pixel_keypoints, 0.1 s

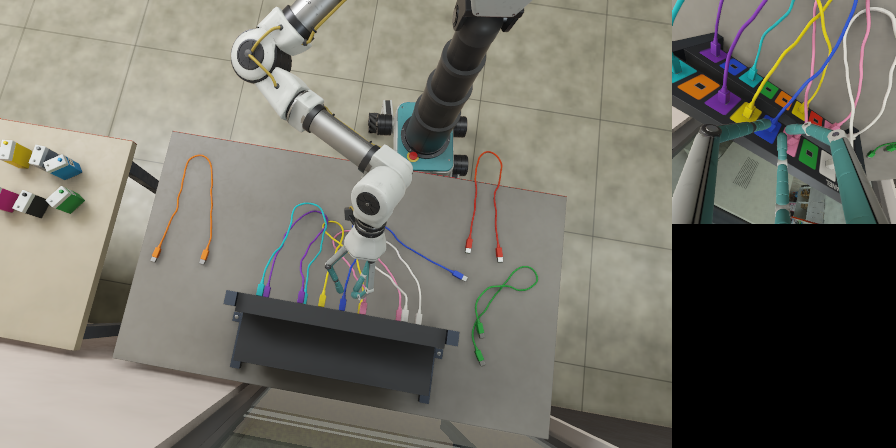R 41 152 1009, -12 71 69, 99 15 2, 17, tips 0 -29 200, 8 5 200, -6 0 199. Base. Camera 1218, 0 -20 -98

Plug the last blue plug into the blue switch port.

R545531496531587495550586496t500500500i500500500m499503500 B500500500
